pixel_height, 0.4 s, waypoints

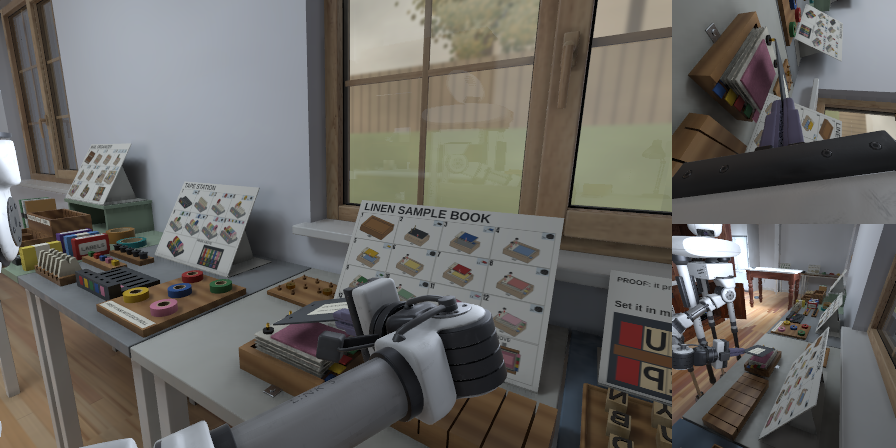R 10 241 474, -44 30 85, -28 -94 19, 2. Base. Camera 392, 0 21 98, 100 1 0

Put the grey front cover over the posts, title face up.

R312333111514500520498 B500500500
